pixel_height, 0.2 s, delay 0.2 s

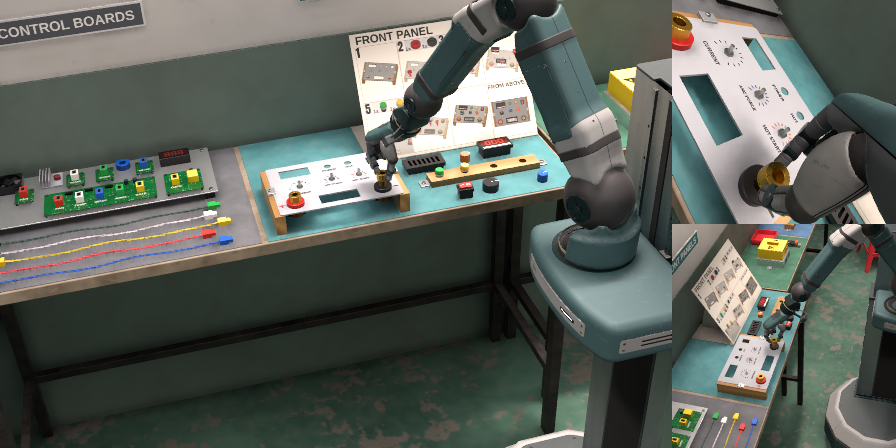R 35 1028 1707, 0 100 -1, -62 1 79, 9, tips 15 31 124, 15 65 125, 7 45 63. Base. Camera 1117, -4 56 83, 100 6 0

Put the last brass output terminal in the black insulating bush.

R382175081500500500491t502519493i503481493m500500500
